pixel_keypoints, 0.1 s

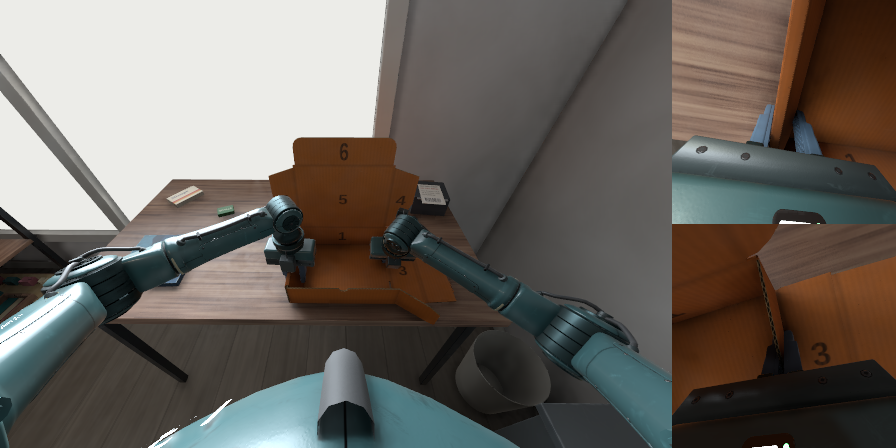R 144 100 680, 3 39 92, 100 4 -5, 3. L -104 137 618, 0 75 66, 100 4 -5, 28. Base. Camera 547, 0 -74 -67

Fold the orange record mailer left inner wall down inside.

R557536512544553510555555509 L451531509460579508452578505 B500500500
